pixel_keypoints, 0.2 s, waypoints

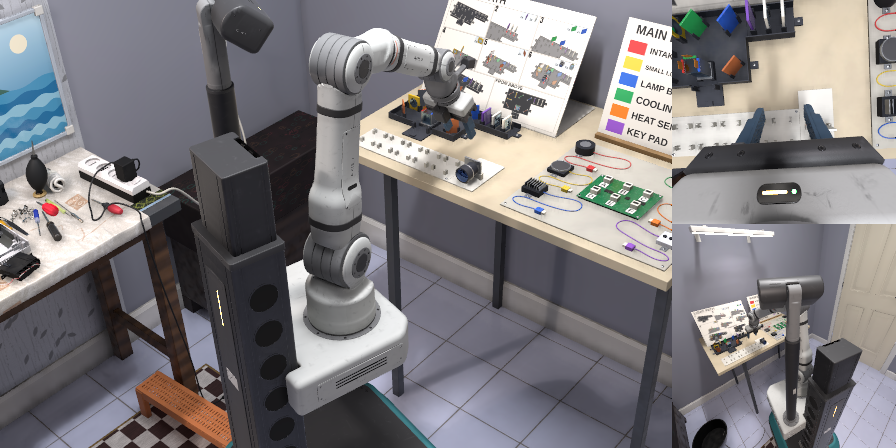R 288 -221 2161, 34 54 77, 74 36 -57, 56. Base. Camera 1968, -7 -82 -57

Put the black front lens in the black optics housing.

R618326484617368485644382484 B500500500
